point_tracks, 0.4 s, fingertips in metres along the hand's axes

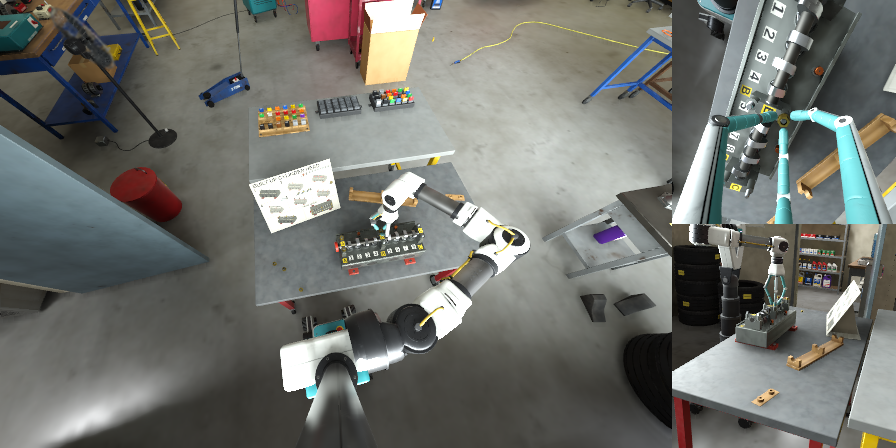R 213 27 1054, 0 46 89, -8 -89 46, 24, tips 0 -18 199, 16 9 199, -16 9 199. Base. Camera 1137, 0 -46 -89
0: (385.3, 216.5, 0.948)
1: (381.0, 233.0, 1.044)
2: (379.4, 224.7, 1.064)
3 thumb: (0.000, -0.018, 0.199)
4 index: (0.016, 0.009, 0.199)
5 middle: (-0.016, 0.009, 0.199)
base: (0.000, 0.000, 0.000)

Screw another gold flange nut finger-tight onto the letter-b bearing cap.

0: (385.2, 216.4, 0.948)
1: (381.1, 232.1, 1.047)
2: (379.3, 225.5, 1.063)
3 thumb: (0.000, -0.014, 0.199)
4 index: (0.012, 0.007, 0.199)
5 middle: (-0.012, 0.007, 0.199)
